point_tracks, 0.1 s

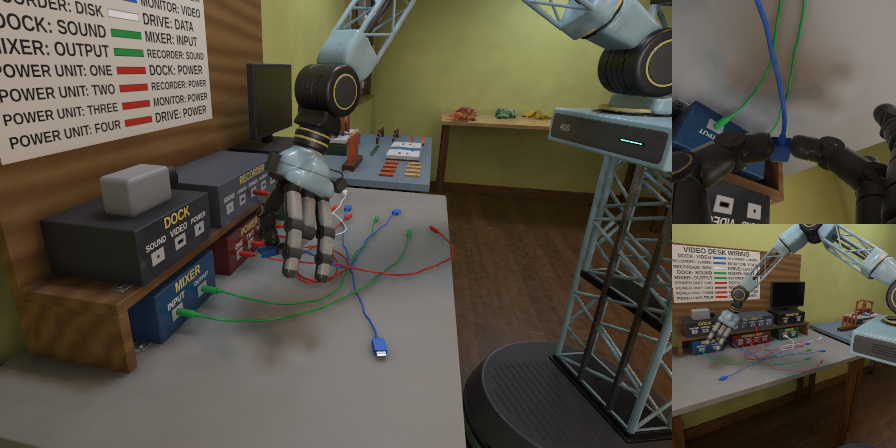R -99 43 702, -31 95 6, 59 24 -77, 13, tips 0 -22 158, 30 95 176, 0 15 161, -30 95 176. Camera 421, 2 -93 -35
0: (297.5, 180.5, 0.695)
1: (271.3, 245.8, 0.715)
2: (280.9, 251.6, 0.689)
3: (0.000, -0.022, 0.158)
4: (0.030, 0.095, 0.176)
5: (0.000, 0.015, 0.161)
6: (-0.030, 0.095, 0.176)

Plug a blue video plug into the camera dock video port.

0: (294.5, 178.2, 0.674)
1: (267.5, 244.4, 0.697)
2: (271.5, 248.5, 0.680)
3: (0.000, -0.002, 0.146)
4: (0.030, 0.096, 0.176)
5: (0.000, -0.016, 0.139)
6: (-0.030, 0.094, 0.177)
